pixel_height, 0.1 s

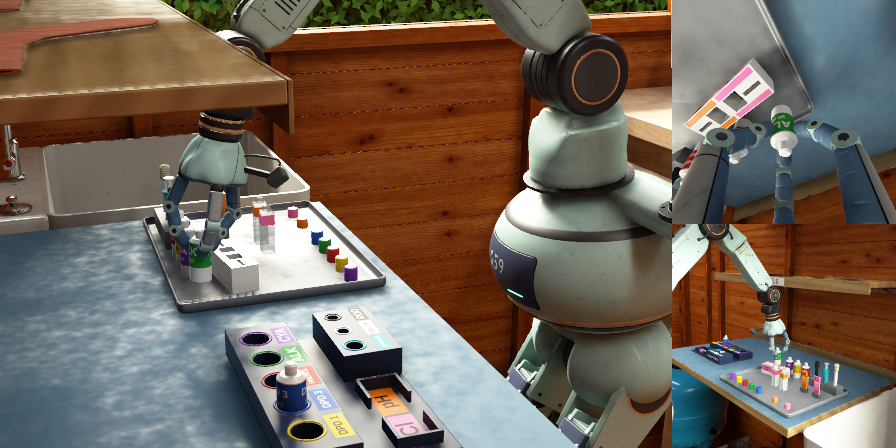R -191 430 1209, -22 97 -7, -65 -19 -74, 25, tips 0 -21 146, 18 10 146, -17 10 146. Base. Camera 512, 0 32 95, 100 1 0

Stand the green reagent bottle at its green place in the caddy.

R209244097501500499485t500509496i488493493m512493494 B500500500
